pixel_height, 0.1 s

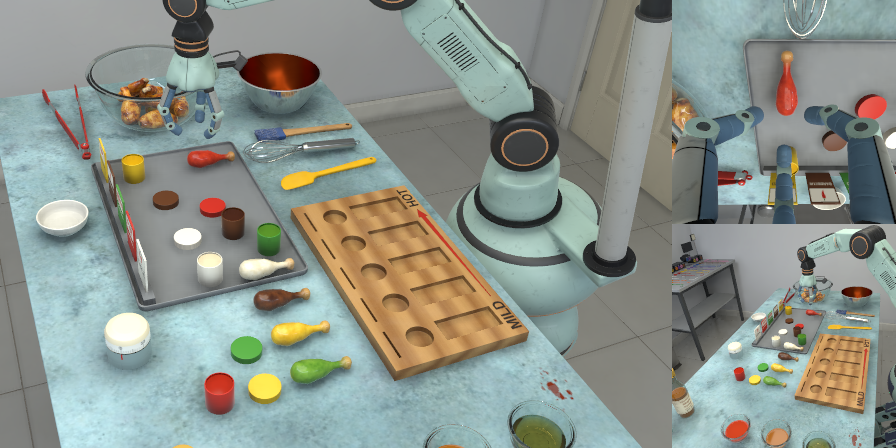R -210 778 1296, 0 100 0, -11 0 -99, 50, tips 0 -33 147, 28 16 146, -28 16 146. Base. Camera 871, 4 61 79, 100 -7 0

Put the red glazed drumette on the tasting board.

R195128086500500500501t500500500i501500500m499500500 B500500500
